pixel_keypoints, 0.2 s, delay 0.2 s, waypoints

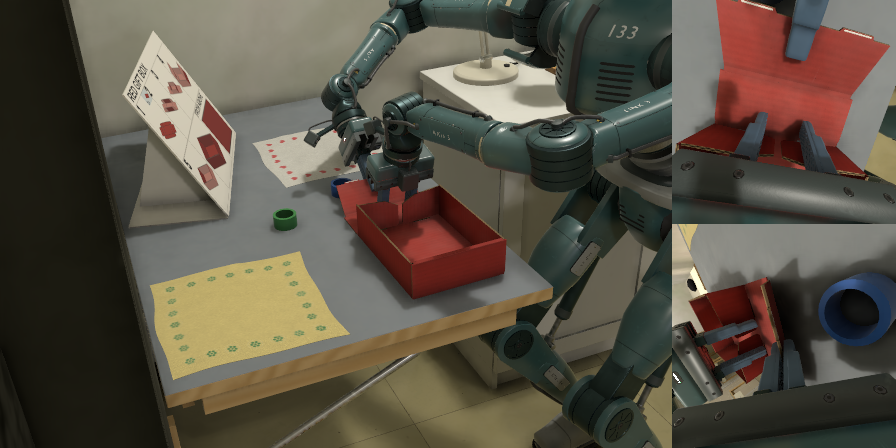R 73 -74 1499, 32 90 -29, -19 36 91, 2. L 110 -30 1432, -2 73 68, 93 -23 28, 40. Base. Camera 1488, -7 -87 -49

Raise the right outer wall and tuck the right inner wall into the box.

R517361500538437499534446502 L566403495577477493547488493 B500500500
